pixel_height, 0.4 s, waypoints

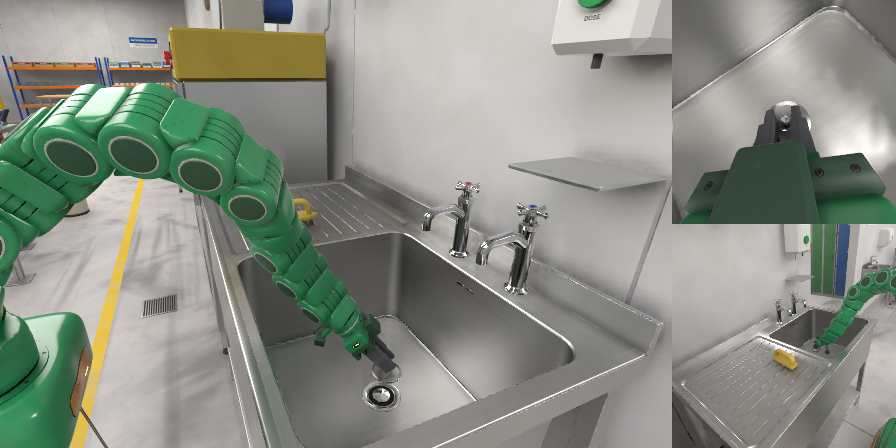R 115 591 648, 66 75 -3, -4 0 -100, 20. Camera 704, 0 37 93, 100 0 0

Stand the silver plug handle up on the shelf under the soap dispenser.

R407313256500494500481
